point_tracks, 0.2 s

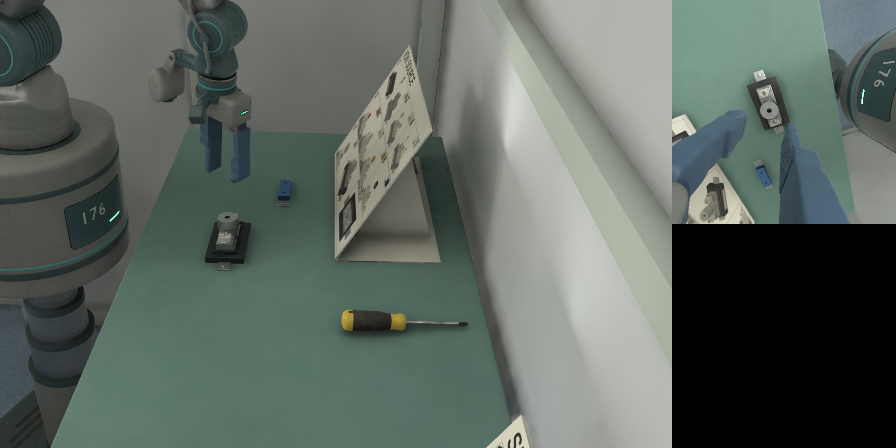R -211 -105 1318, -11 81 58, -81 -41 42, 46. Camera 1601, 3 -85 -53
0: (215.8, 101.6, 1.248)
1: (228.9, 170.4, 1.304)
2: (200.9, 156.1, 1.332)

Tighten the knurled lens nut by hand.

done
